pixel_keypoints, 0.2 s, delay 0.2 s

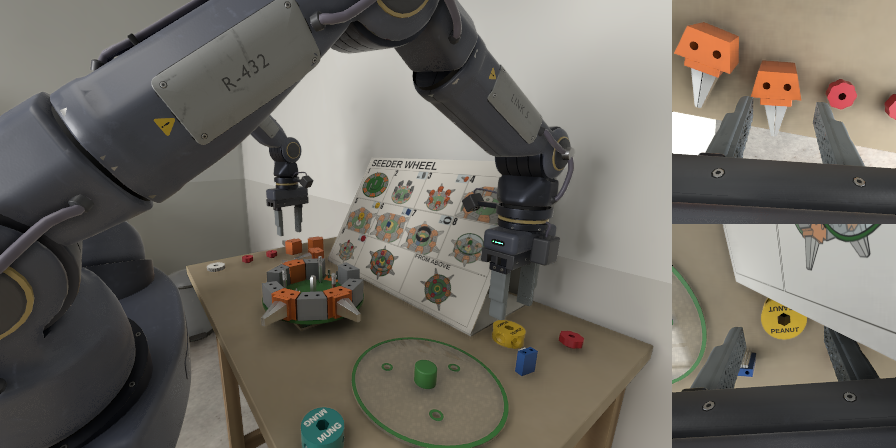R 269 121 479, 2 97 24, 85 -14 51, 65. L -135 16 905, 2 97 24, -76 16 -63, 50. Base. Camera 300, -2 -97 -24

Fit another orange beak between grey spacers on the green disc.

R683503500 L451447515442511516463505516 B500500500
